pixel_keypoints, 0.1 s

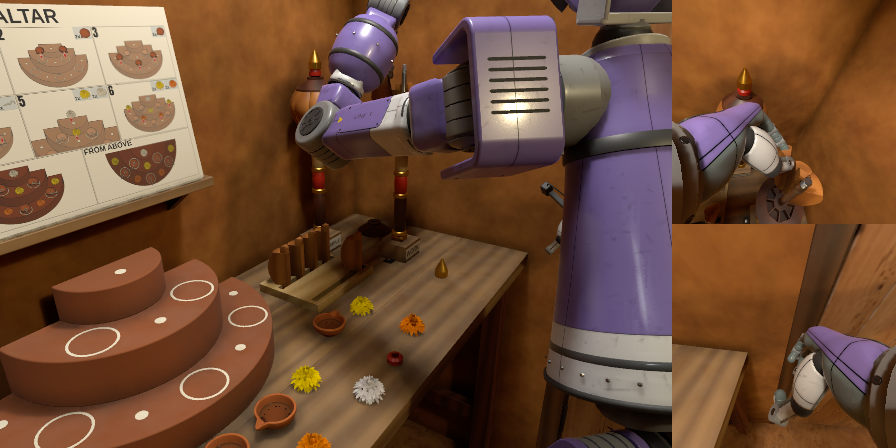R 518 59 1158, -25 74 63, 77 -25 59, 30, tips 16 16 107, 16 78 108, 6 43 74, -10 40 66. L 112 -349 1153, 49 43 76, 83 5 -56, 2, tips 15 -34 124, 16 -58 126, 7 -45 63, -10 -42 56. Base. Camera 562, -2 -93 -37

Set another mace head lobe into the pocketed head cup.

R747478500712542498725531502t499501500i500500500m500500500r500500500 L526224497550278501545280497t502485495i503516494m500500500r500500500 B500500500
